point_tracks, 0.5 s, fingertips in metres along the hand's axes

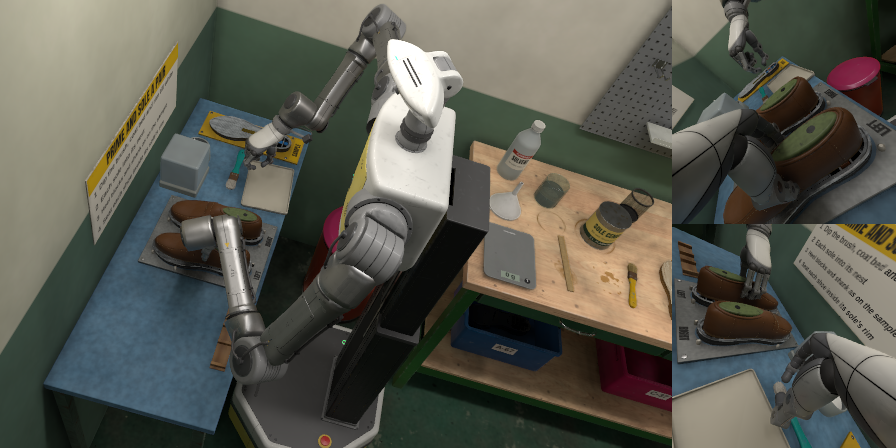R -241 -176 1818, -24 60 76, -85 26 -47, 6, tips 17 34 122, 19 67 123, 7 47 80, -11 43 72. L -353 70 1645, -27 60 76, -17 74 -65, 40, tips 14 -20 134, 26 -76 135, 7 -76 135, -11 -78 131. Base. Camera 1439, 24 -60 -76
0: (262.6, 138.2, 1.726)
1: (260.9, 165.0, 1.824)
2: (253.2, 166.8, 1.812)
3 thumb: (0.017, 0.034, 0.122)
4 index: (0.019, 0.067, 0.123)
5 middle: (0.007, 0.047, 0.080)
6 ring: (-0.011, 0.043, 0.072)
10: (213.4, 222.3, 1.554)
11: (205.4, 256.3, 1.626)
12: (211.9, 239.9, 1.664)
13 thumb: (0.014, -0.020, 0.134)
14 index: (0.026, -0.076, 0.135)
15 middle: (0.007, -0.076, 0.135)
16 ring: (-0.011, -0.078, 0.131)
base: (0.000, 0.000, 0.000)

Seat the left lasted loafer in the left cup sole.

0: (262.7, 138.2, 1.726)
1: (260.9, 165.0, 1.824)
2: (253.2, 166.8, 1.812)
4 index: (0.019, 0.066, 0.123)
5 middle: (0.007, 0.047, 0.079)
10: (213.7, 224.4, 1.561)
11: (206.4, 256.1, 1.638)
12: (211.3, 243.8, 1.666)
13 thumb: (0.015, -0.064, 0.118)
14 index: (0.022, -0.051, 0.126)
15 middle: (0.006, -0.063, 0.130)
16 ring: (-0.011, -0.071, 0.129)
